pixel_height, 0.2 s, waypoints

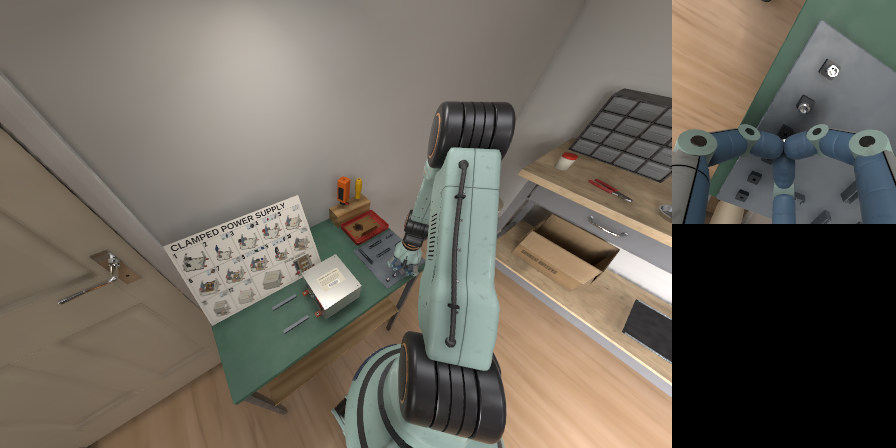R 252 743 461, 0 100 -1, -56 1 83, 3, tips 0 -10 132, 8 4 132, -9 5 132. Base. Camera 769, 0 73 68, 100 0 0

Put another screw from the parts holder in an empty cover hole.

R401268026500501500497t500503498i497498498m504498497 B500500500
